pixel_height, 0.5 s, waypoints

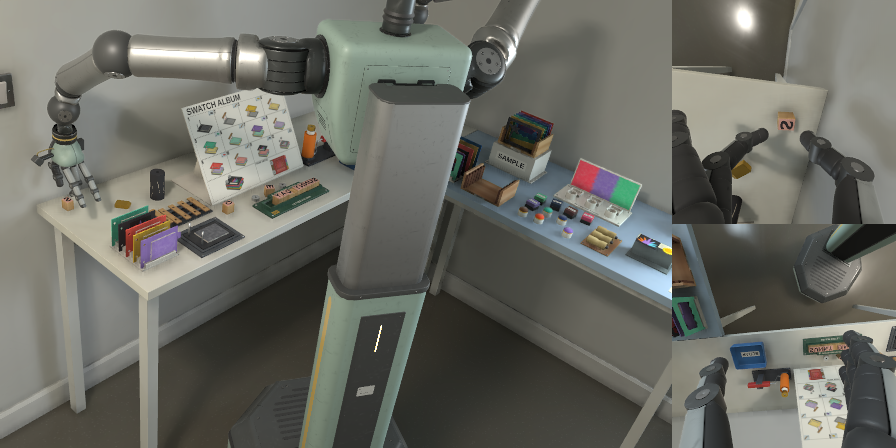R 283 708 1831, 0 100 0, -66 0 -76, 126, tips 0 -75 145, 23 74 147, 0 74 147, -23 74 147. L -582 997 1572, -6 100 6, -80 -8 59, 36, tips 0 28 145, 23 -102 129, 0 -26 147, -23 -102 129. Base. Camera 1074, 8 54 84, 99 -15 0

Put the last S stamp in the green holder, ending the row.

R396093366i500500500 L065192052500501500499t500500500i500500500m500500500r500500500 B500500500
